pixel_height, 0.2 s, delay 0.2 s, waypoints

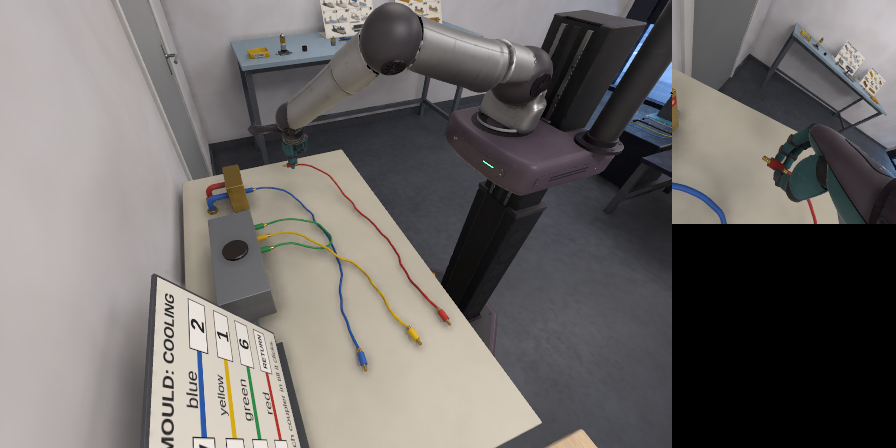R -147 564 856, 1 100 -1, -13 1 99, 8, tips 15 37 123, 23 61 125, 6 58 124, -10 43 56, -22 42 51. Base. Camera 648, -1 70 71, 100 1 0

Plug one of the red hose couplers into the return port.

R286163080501484501492t502515494i499490497m500493497r500500500l501499501 B500500500
